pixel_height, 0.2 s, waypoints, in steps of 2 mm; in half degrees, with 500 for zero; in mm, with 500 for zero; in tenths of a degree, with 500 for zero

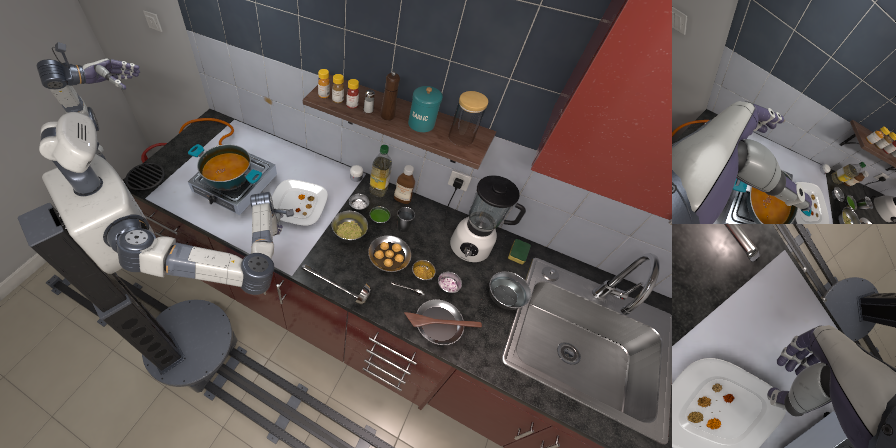R -214 1294 972, 22 65 72, -18 76 -63, 31, tips 15 24 125, 21 70 125, 4 70 125, -13 71 122, -28 72 109. L -709 808 1229, 92 38 -8, -7 -4 -100, 96, tips 15 12 123, 21 -106 124, 4 -106 125, -13 -107 122, -28 -104 102. Base. Camera 2275, 1 80 60, 100 -1 0

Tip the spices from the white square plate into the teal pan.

R280221486500500500499t500500500i500500501l500500500 L128076734 B500500500
